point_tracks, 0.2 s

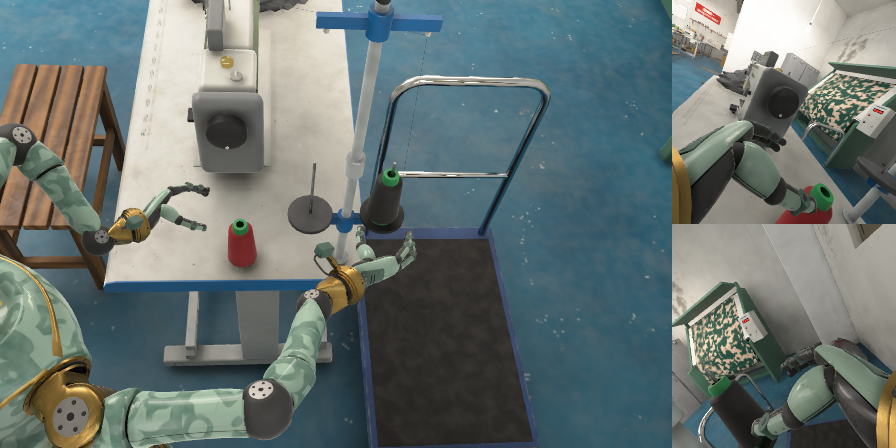R 84 19 1100, 12 -66 74, 99 16 -1, 69, tips 13 -2 104, 18 80 106, 3 80 106. L -258 -30 1229, 93 17 34, 5 84 -54, 72, tips 13 3 104, 18 -81 105, 3 -82 105. Camera 1941, 8 -55 -83
0: (379.2, 285.0, 1.011)
1: (358.4, 229.8, 1.100)
2: (409.0, 238.1, 1.099)
3: (0.013, -0.002, 0.104)
4: (0.018, 0.080, 0.106)
5: (0.003, 0.080, 0.106)
10: (137.2, 196.5, 1.189)
11: (199.7, 227.5, 1.204)
12: (202.8, 188.5, 1.254)
13: (0.013, 0.003, 0.104)
14: (0.018, -0.081, 0.105)
15: (0.003, -0.082, 0.105)

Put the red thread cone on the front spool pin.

0: (380.0, 285.6, 1.011)
1: (359.2, 230.3, 1.100)
2: (409.7, 238.6, 1.099)
3: (0.013, -0.001, 0.104)
4: (0.018, 0.079, 0.106)
10: (153.3, 201.0, 1.184)
11: (214.6, 234.3, 1.198)
12: (218.8, 194.8, 1.249)
